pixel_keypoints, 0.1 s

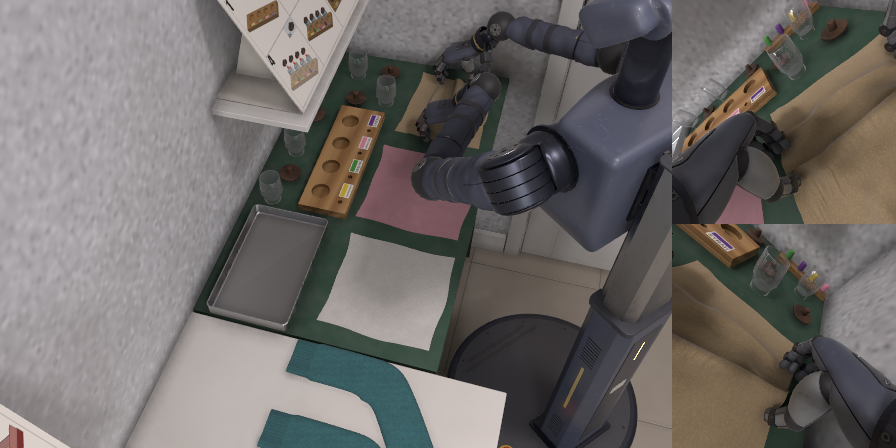R 327 -398 2011, 4 61 79, -95 -22 22, 57, tips 14 7 124, 21 78 125, 4 80 125, -12 74 122, -27 76 109. L 266 -238 1888, 4 61 79, 94 25 -24, 37, tips 15 -19 124, 21 -72 126, 4 -72 125, -13 -66 122, -28 -68 109. Base. Camera 1372, -5 -61 -79

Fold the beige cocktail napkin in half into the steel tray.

R619238503628293503604285502t501504500m500501500r500500500l500500500 L604306496609362496591355495t500500500i500500500m500501500r500501500l500500500
